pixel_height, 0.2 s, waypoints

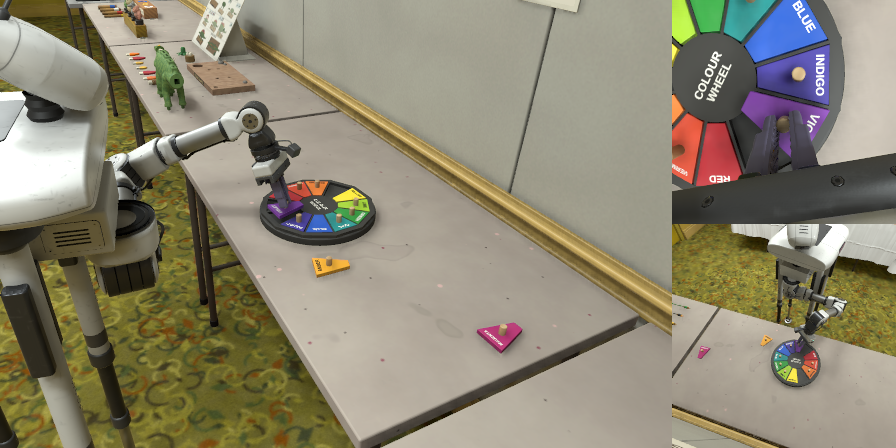R -104 650 1149, 32 94 -9, -27 0 -96, 12. Base. Camera 715, 2 53 85, 100 -4 0

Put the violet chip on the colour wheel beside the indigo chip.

R283202059500500500488 B500500500
